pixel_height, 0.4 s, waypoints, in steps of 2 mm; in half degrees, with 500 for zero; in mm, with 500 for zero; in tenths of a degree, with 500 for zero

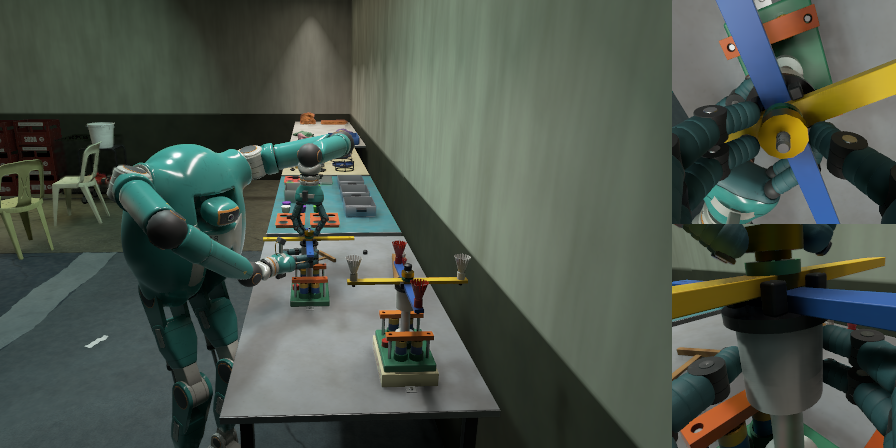R -84 561 1531, 67 0 74, 74 1 -67, 42, tips 0 -32 145, 12 28 147, -12 28 146. L -80 487 1539, -1 100 -2, 94 0 -34, 30, tips 0 24 145, 12 -23 147, -12 -23 147. Base. Camera 1506, 0 29 96, 100 -1 0

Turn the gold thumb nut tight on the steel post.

R307252473500500500485t500514496i500488497m500491498 L309230509499501500478t500491498i500508498m500508498
